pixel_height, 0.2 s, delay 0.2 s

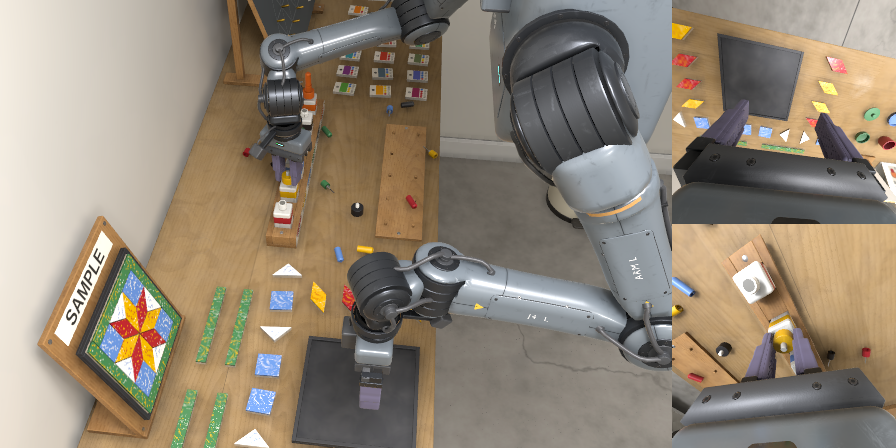R -99 1024 1066, 0 100 0, -91 0 40, 27. L 58 910 529, 0 100 0, -11 0 -99, 94. Base. Camera 1119, 0 74 67, 100 0 0

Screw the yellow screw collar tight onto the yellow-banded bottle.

R287175094500536500473 B500500500
